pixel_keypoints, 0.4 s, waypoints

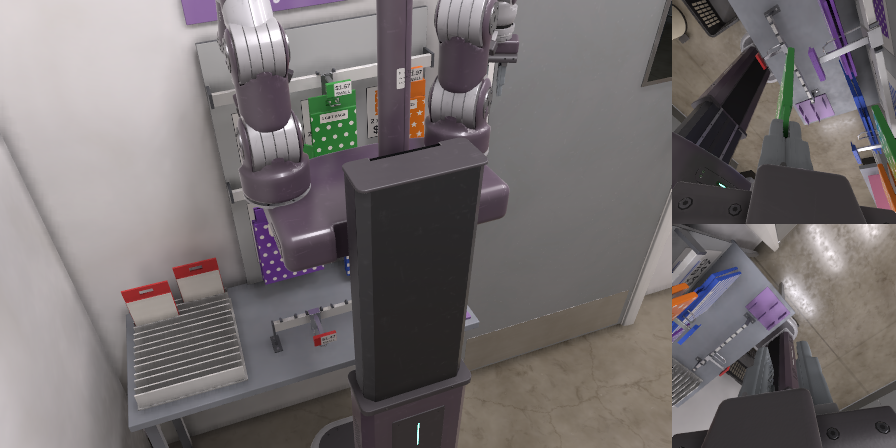R 365 -318 1302, 7 79 61, 98 7 -20, 26. L -153 -195 1259, 25 85 46, 37 -53 77, 4. Base. Camera 1184, -6 -79 -61

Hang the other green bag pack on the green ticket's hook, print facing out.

R658222500643297500663298500 L451270486473337497473342501 B500500500
